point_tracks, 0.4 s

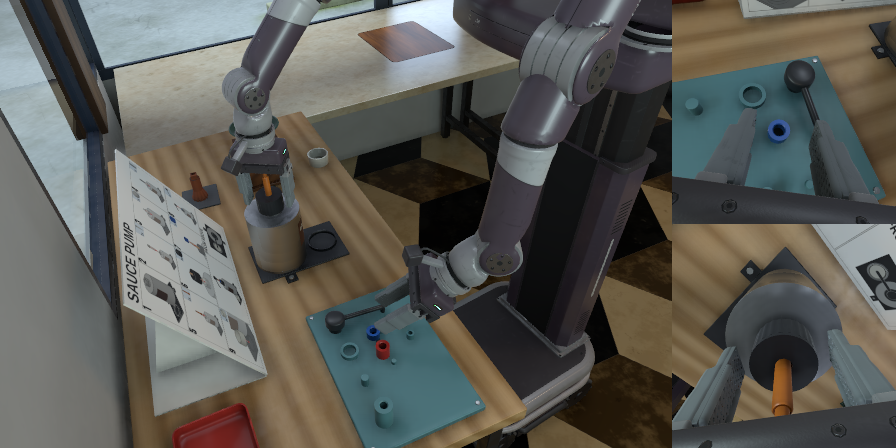R -130 -52 982, 8 75 65, -98 -7 20, 74. L 83 150 857, -70 51 51, 7 -66 75, 48. Base. Camera 743, -8 -75 -65
0: (256.6, 143.6, 0.904)
1: (291.2, 197.7, 0.973)
2: (245.4, 195.0, 0.992)
10: (440.6, 279.2, 0.797)
11: (383.8, 295.9, 0.883)
12: (384.1, 327.2, 0.832)
base: (0.000, 0.000, 0.000)

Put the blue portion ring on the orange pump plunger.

0: (256.3, 122.5, 0.880)
1: (288.3, 181.7, 0.947)
2: (240.9, 177.4, 0.963)
10: (435.1, 289.1, 0.779)
11: (385.4, 298.2, 0.880)
12: (376.2, 328.4, 0.833)
